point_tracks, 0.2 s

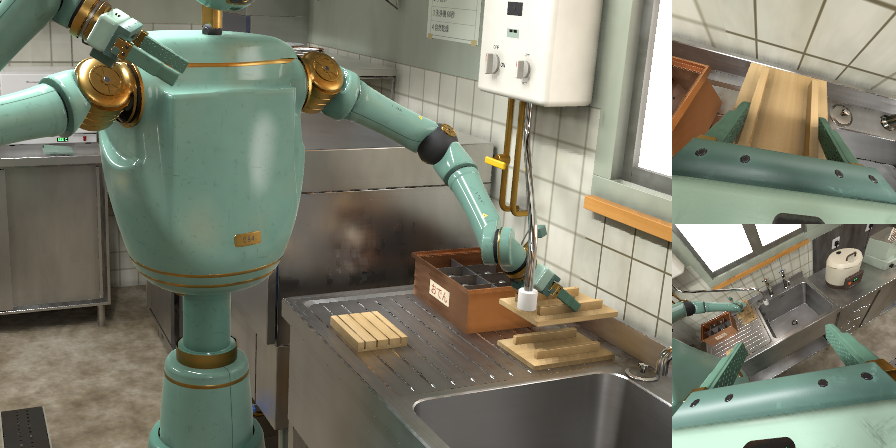R -236 -226 1308, 84 50 21, 5 31 -95, 110. L 475 156 1905, 70 53 47, 40 25 -88, 92. Base. Camera 1656, 4 -96 -26
0: (100.1, 23.4, 1.284)
1: (178.7, 62.4, 1.370)
2: (167.6, 75.2, 1.247)
10: (524.0, 267.5, 1.849)
11: (574.6, 305.0, 1.856)
12: (542.3, 287.9, 1.955)
base: (0.000, 0.000, 0.000)

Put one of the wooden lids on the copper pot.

0: (100.2, 23.3, 1.284)
1: (178.7, 62.3, 1.371)
2: (167.6, 75.1, 1.247)
10: (514.1, 252.8, 1.873)
11: (563.0, 290.1, 1.879)
12: (536.7, 275.1, 1.971)
